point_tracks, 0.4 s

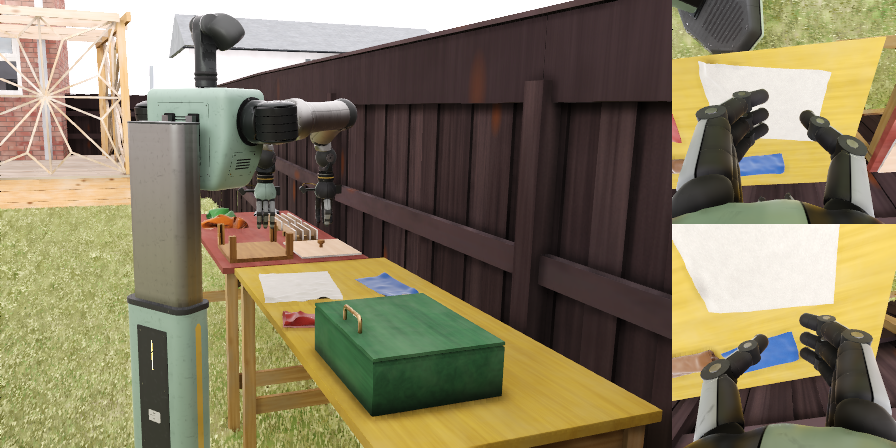R -38 -13 2316, -1 98 19, -16 -19 97, 36, tips 0 -28 145, 23 26 147, 0 26 146, -23 26 147. L -257 -5 2282, -2 98 17, -17 -17 97, 36, tips 0 28 145, 23 -26 147, 0 -26 147, -23 -26 147. Base. Camera 634, 1 -98 -18
0: (324.8, 187.2, 2.293)
1: (325.7, 221.0, 2.288)
2: (323.5, 218.2, 2.343)
3: (0.000, -0.028, 0.145)
4: (0.023, 0.026, 0.147)
5: (0.000, 0.026, 0.146)
6: (-0.023, 0.026, 0.147)
10: (264.2, 188.7, 2.261)
11: (263.6, 220.3, 2.309)
12: (264.6, 222.9, 2.255)
13: (0.000, 0.028, 0.145)
14: (0.023, -0.026, 0.147)
15: (0.000, -0.026, 0.147)
16: (-0.023, -0.026, 0.147)
base: (0.000, 0.000, 0.000)

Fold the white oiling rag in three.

0: (324.6, 188.8, 2.295)
1: (325.6, 222.6, 2.290)
2: (323.4, 219.8, 2.344)
3: (0.000, -0.027, 0.145)
4: (0.023, 0.027, 0.147)
10: (264.0, 190.3, 2.263)
11: (263.5, 221.9, 2.310)
12: (264.4, 224.6, 2.256)
13: (0.000, 0.027, 0.145)
14: (0.023, -0.026, 0.146)
15: (0.000, -0.026, 0.146)
base: (0.000, 0.000, 0.001)
